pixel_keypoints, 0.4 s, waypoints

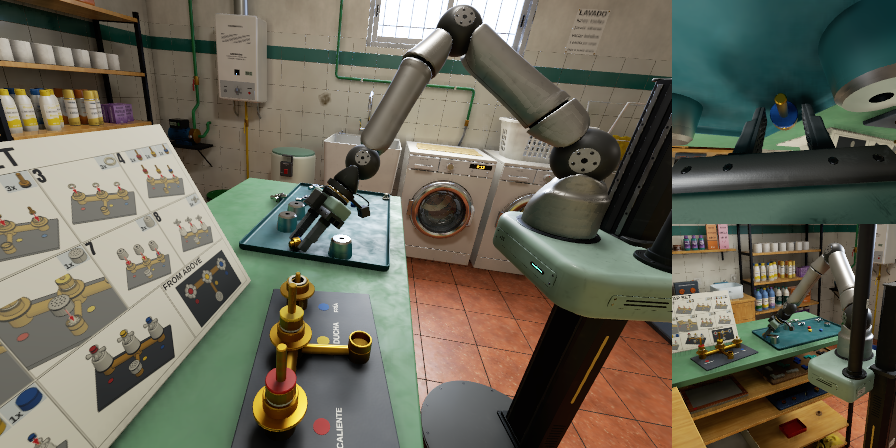R -80 37 703, -62 78 0, 48 38 -79, 39. Base. Camera 1210, 8 -92 -39

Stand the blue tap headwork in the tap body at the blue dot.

R497459492461519474466524519 B500500500
